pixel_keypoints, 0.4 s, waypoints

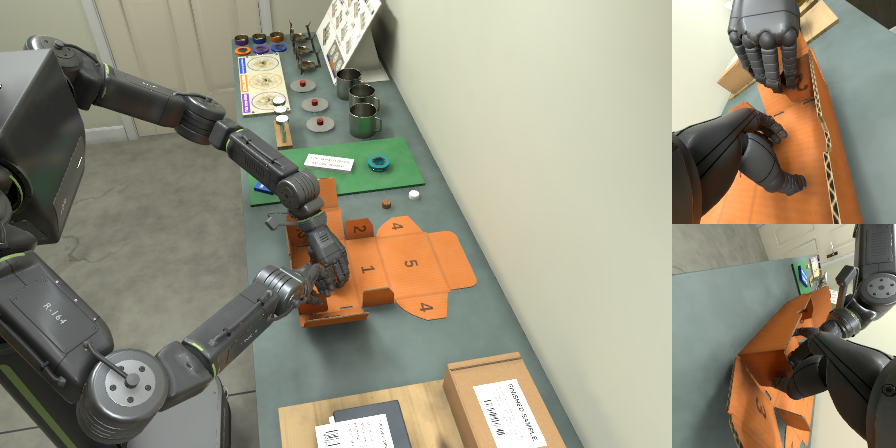R -36 150 1056, 51 56 65, -16 -68 71, 0, tips 13 34 104, 17 43 106, 2 44 105, -10 38 101, -24 40 92. L -25 114 1148, 3 73 68, -60 -54 59, 55, tips 12 -6 104, 18 -73 105, 3 -73 105, -10 -74 102, -23 -74 92. Base. Camera 889, -2 -72 -69

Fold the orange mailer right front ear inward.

R455570510488620509487609509t501521491i500486494m501494497r500500500l500501500 L485525510477565510498599508t502497501i500501500m500492501r500500500l500498499 B500500500
